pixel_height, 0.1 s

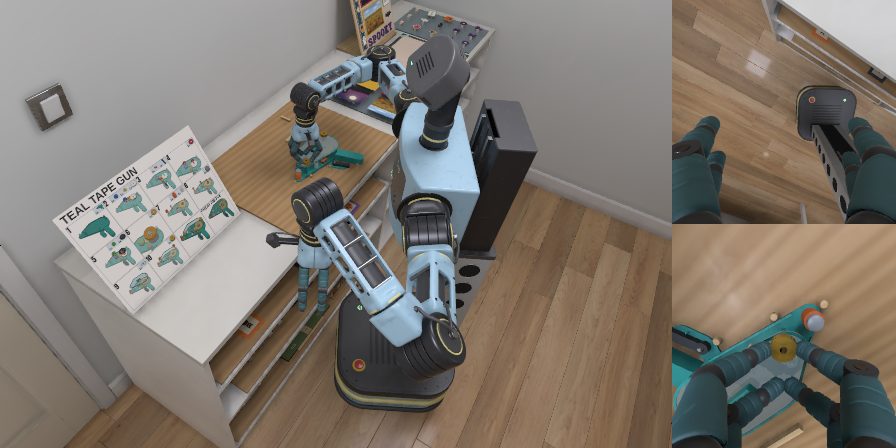R -44 996 1172, 0 100 0, -96 0 -29, 19, tips 18 -17 131, 19 17 131, -19 7 127, -19 -7 127. L 1 790 553, 0 100 0, 4 0 100, 112, tips 19 66 131, 19 -66 131, -19 -66 131, -19 66 131. Base. Camera 1064, 4 75 66, 100 -6 0

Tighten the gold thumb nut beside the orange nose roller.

R307155068500556500485t500509497i500487495m500498499r500502499 L314277274500500500500 B500500500
